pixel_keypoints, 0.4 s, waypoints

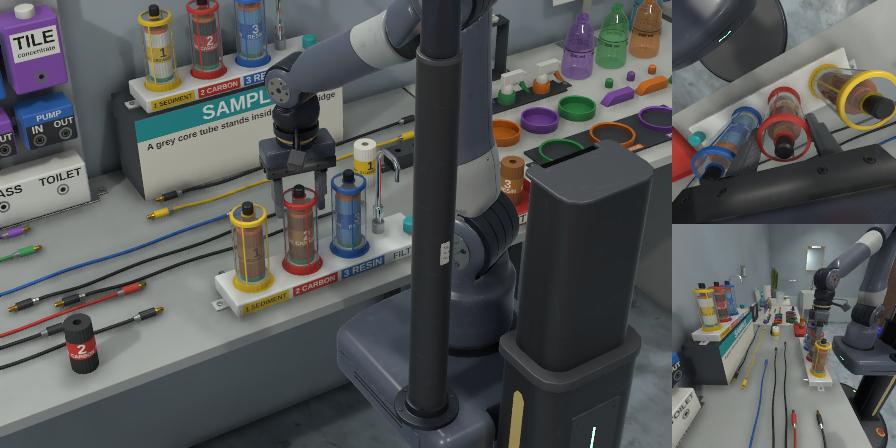R -58 -30 1784, 2 81 58, -94 21 -26, 57. Base. Camera 1949, -2 -82 -58

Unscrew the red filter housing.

R460373500469452509456486491 B500500500
